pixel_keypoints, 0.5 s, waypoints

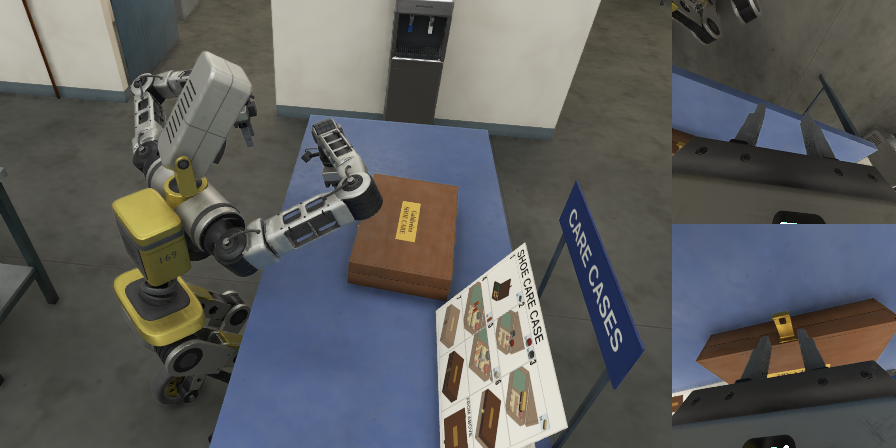R 26 -77 1455, 25 77 59, 22 -64 74, 38. L -269 -270 1610, 17 73 67, -8 -66 74, 50. Base. Camera 1037, 3 -75 -66

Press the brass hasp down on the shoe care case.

R490399512501458514504443510 L412321506424367495423375512
